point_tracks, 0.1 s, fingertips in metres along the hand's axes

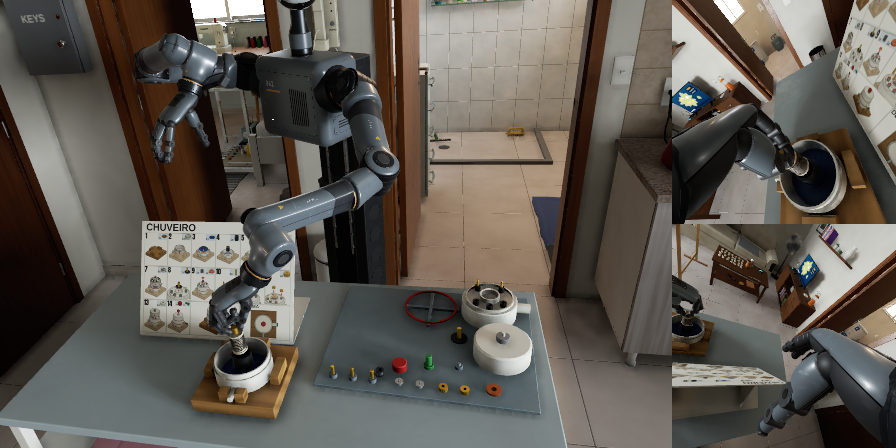R -372 -184 1288, 8 87 48, -66 41 -63, 96, tips 17 -13 122, 29 106 123, 6 107 125, -18 107 121. L -216 217 1118, 6 86 50, 99 -13 11, 0, tips 17 -39 123, 24 -50 123, 6 -61 125, -14 -42 57. Camera 1717, -8 -87 -48
0: (173.5, 100.9, 1.231)
1: (204.0, 141.3, 1.325)
2: (164.4, 156.3, 1.252)
3 thumb: (0.017, -0.013, 0.122)
4 index: (0.029, 0.106, 0.123)
5 middle: (0.006, 0.107, 0.125)
6 ring: (-0.018, 0.107, 0.121)
10: (225.3, 278.6, 1.057)
11: (239.0, 323.1, 1.119)
12: (229.6, 324.5, 1.116)
13 thumb: (0.017, -0.039, 0.123)
14 index: (0.024, -0.050, 0.123)
15 middle: (0.006, -0.061, 0.125)
16 ring: (-0.014, -0.042, 0.057)

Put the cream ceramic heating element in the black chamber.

0: (173.4, 100.8, 1.231)
1: (204.0, 141.3, 1.325)
2: (164.4, 156.2, 1.252)
10: (225.5, 279.7, 1.059)
11: (239.2, 324.1, 1.120)
12: (229.8, 325.5, 1.118)
13 thumb: (0.018, -0.053, 0.117)
14 index: (0.023, -0.044, 0.120)
15 middle: (0.006, -0.050, 0.120)
16 ring: (-0.013, -0.042, 0.057)
